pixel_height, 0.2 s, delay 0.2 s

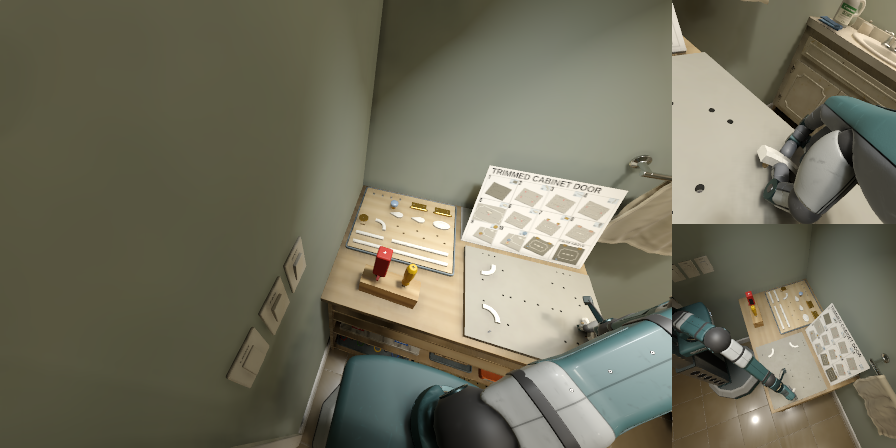R 782 816 239, 1 95 30, 100 0 -3, 2, tips 18 34 106, 19 58 108, 7 45 63. Base. Camera 837, 0 78 62, 100 0 0

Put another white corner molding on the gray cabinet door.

R586327021500500500514t499488501i499513500m500499503 B500500500
